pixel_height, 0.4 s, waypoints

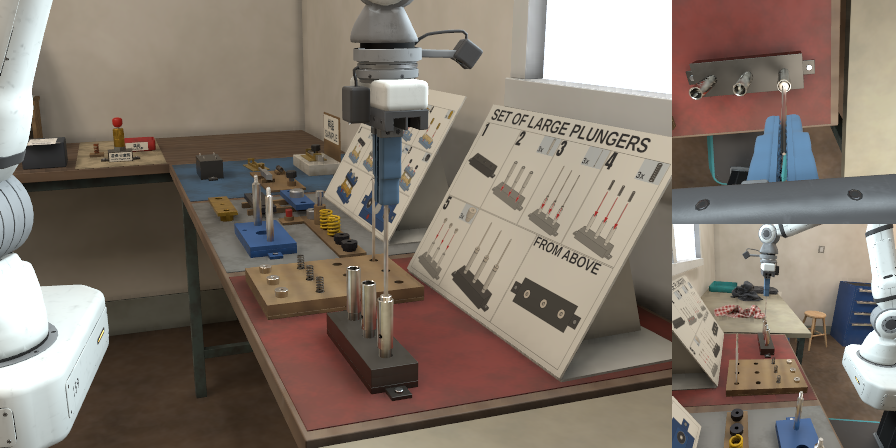R 52 177 788, 0 100 0, 29 0 -96, 4. Camera 392, 0 26 97, 100 2 0

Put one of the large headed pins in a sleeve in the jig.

R385234166500499500497
